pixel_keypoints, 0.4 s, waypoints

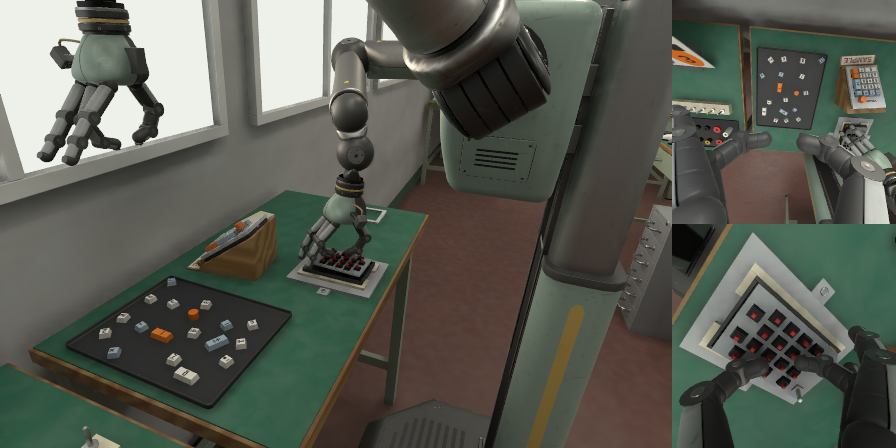R 5 72 899, -14 93 34, -91 1 -41, 25, tips 0 -25 130, 23 77 145, 0 18 131, -23 77 145. L -298 -111 580, -2 91 41, 38 -38 85, 25, tips 0 22 129, 23 -101 131, 0 -20 130, -23 -103 129. Base. Camera 479, 3 -91 -41

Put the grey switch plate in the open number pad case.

R511475506509550501496551508t500513494i500501500m500480489r500501500 L276249500304378497281387503t500500499i500498498m500500500r500500500 B500500500
